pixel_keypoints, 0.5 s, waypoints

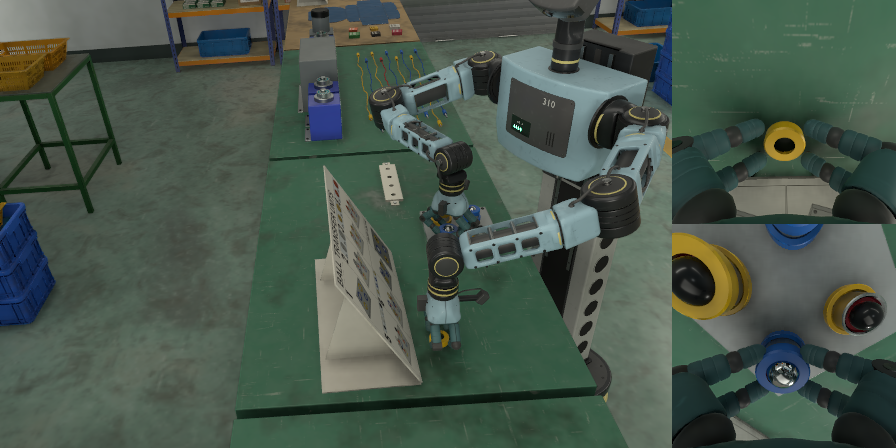R 283 31 1475, 6 83 55, 82 28 -51, 27, tips 19 -22 107, 19 21 107, -19 20 106, -19 -21 107. L 216 242 1216, 6 83 55, 3 55 -83, 33, tips 19 25 109, 19 -25 110, -19 -25 109, -19 25 110. Base. Camera 889, -6 -83 -56

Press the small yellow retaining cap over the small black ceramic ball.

R613453498604511496616517501t500515490i500478483m500479484r500522482 L604608500603688500599660500t500500501i500500500m500501499r500500499 B500500500
